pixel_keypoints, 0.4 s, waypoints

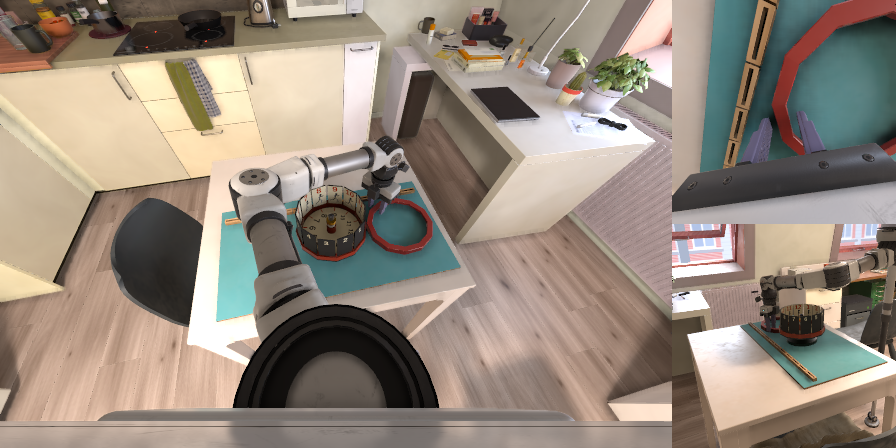R 136 -59 831, 0 59 81, 72 56 -40, 36. Base. Head 0 54. Camera 1421, 0 -59 -81

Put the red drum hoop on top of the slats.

R544436510537472500542476518
